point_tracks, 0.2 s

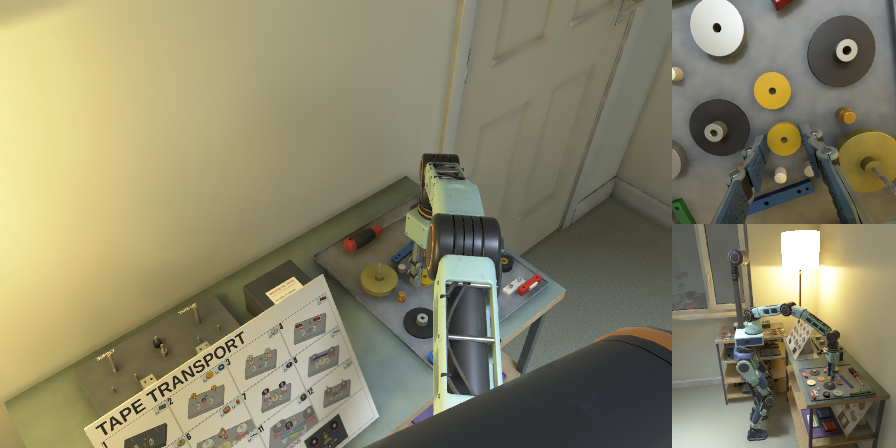R 193 103 1371, 1 71 70, -78 44 -44, 43. Base. Camera 1056, 0 -72 -70
0: (429.9, 231.4, 1.287)
1: (434.8, 263.9, 1.385)
2: (413.9, 277.7, 1.357)
base: (0.000, 0.000, 0.000)

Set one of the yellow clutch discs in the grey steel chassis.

0: (429.8, 226.5, 1.276)
1: (433.9, 260.0, 1.373)
2: (414.5, 272.8, 1.347)
